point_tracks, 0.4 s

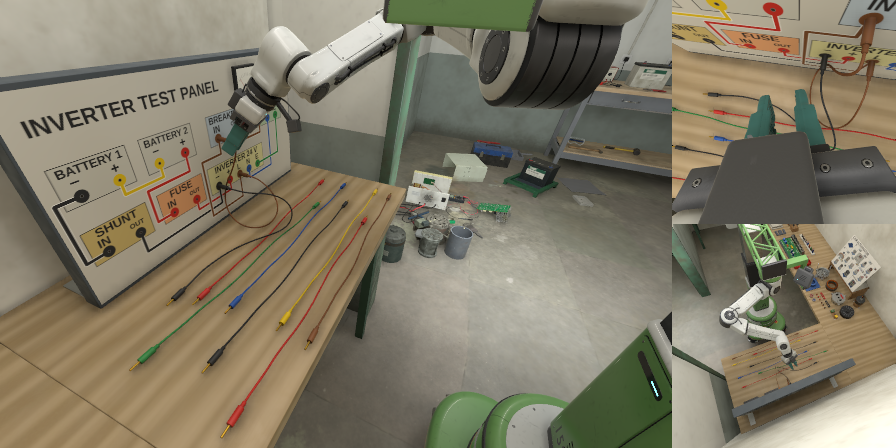R -231 -176 678, -61 61 50, 10 -57 82, 24. Base. Camera 518, 5 -82 -57
0: (257.7, 100.3, 0.618)
1: (227.9, 147.8, 0.659)
2: (235.4, 140.8, 0.696)
base: (0.000, 0.000, 0.000)

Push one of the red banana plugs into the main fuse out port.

0: (249.0, 106.3, 0.608)
1: (220.1, 158.2, 0.632)
2: (221.9, 150.2, 0.668)
